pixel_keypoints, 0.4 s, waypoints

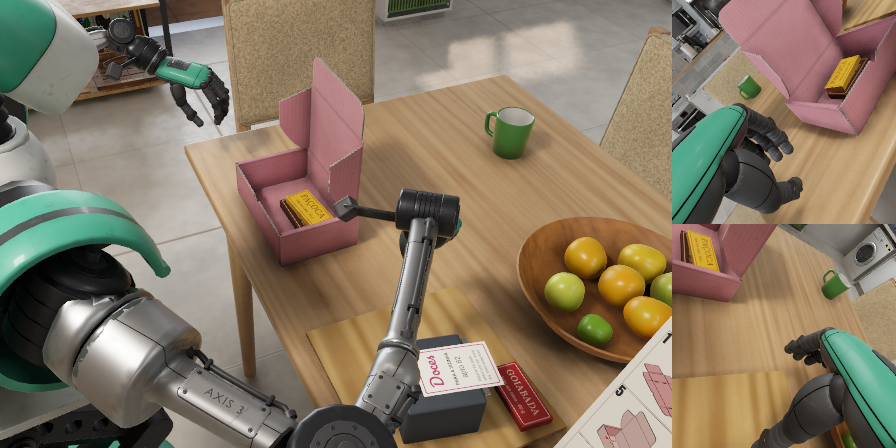R 118 63 989, 2 75 66, 22 -65 73, 96, tips 15 -12 123, 21 106 124, 4 106 126, -13 107 122, -28 104 102. L -256 -210 1339, 28 76 59, -94 11 31, 26, tips 15 -26 124, 21 -67 125, 4 -68 126, -13 -68 122, -27 -70 109. Base. Camera 1591, 3 -76 -65

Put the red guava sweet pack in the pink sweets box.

R683542425686684429653589435t500500500i500500500m500500500r500499500l500500500 L347262500363345499381341501t500500500i500501500m500500500r500499500l500500500 B500500500
